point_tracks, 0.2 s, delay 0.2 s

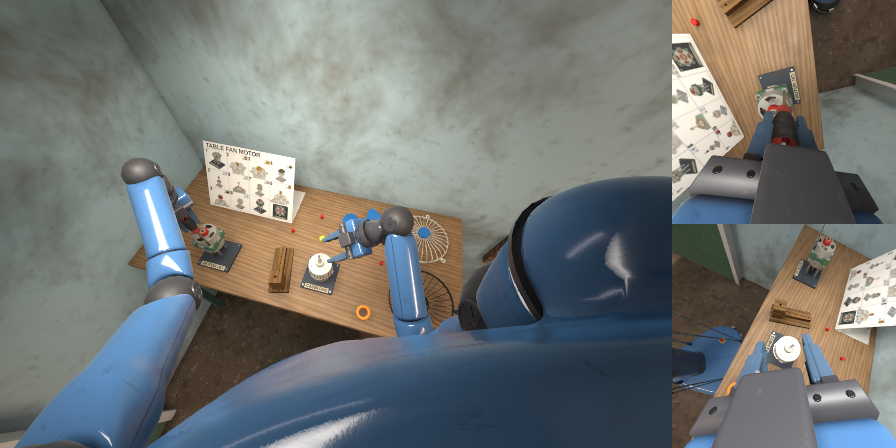R -15 73 695, -69 35 64, -25 -94 24, 50. L -465 -1 773, 0 54 84, -64 65 -41, 31. Base. Camera 1752, 0 -54 -84
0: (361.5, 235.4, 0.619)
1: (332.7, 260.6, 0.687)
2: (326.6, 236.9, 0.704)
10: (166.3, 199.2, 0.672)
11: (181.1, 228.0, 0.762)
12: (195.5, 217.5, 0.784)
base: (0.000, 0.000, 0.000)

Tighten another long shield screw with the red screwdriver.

0: (361.5, 235.3, 0.619)
1: (332.7, 260.6, 0.687)
2: (326.7, 236.9, 0.704)
10: (165.7, 198.4, 0.669)
11: (187.2, 224.7, 0.765)
12: (188.8, 219.4, 0.775)
